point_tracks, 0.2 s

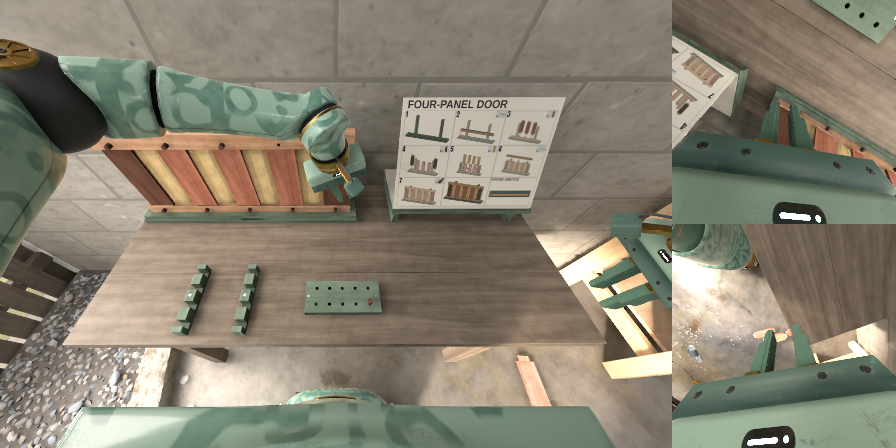R 437 110 370, 0 62 78, 19 -77 61, 24. L 20 -69 531, 22 41 89, -94 33 8, 14. Base. Head 0 51. Camera 606, 0 -62 -78
0: (699.6, 252.8, 0.276)
1: (614.2, 305.0, 0.356)
2: (599.5, 278.9, 0.383)
10: (331.5, 159.3, 0.425)
11: (336.6, 195.8, 0.533)
12: (350.5, 190.9, 0.530)
base: (0.000, 0.000, 0.000)
head: (-0.001, 0.898)

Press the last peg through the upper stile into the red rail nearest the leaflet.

0: (698.9, 252.5, 0.276)
1: (613.8, 304.7, 0.357)
2: (599.1, 278.7, 0.383)
10: (333.8, 169.6, 0.435)
11: (340.0, 210.0, 0.532)
12: (354.2, 204.0, 0.531)
head: (-0.004, 0.896)
